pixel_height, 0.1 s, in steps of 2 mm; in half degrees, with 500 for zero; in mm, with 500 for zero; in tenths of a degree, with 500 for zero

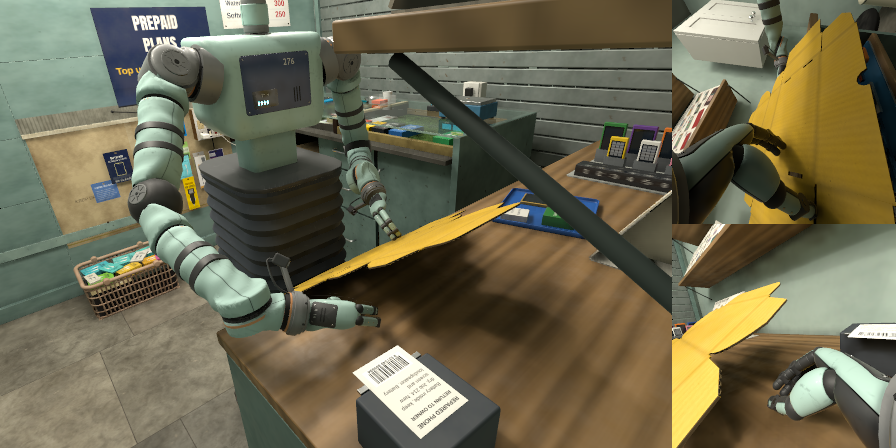R 25 419 534, 55 55 62, 81 -17 -56, 8, tips 12 29 104, 18 50 105, 4 50 105. L 116 435 843, 53 70 -47, 20 43 88, 70, tips 12 2 105, 18 -80 105, 4 -81 105. Base. Camera 1311, -3 43 90, 100 6 0

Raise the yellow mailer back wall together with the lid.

R385303446499500500501t500500500i500500500m500500500 L395234438498501499499t501498500m500499500 B500500500
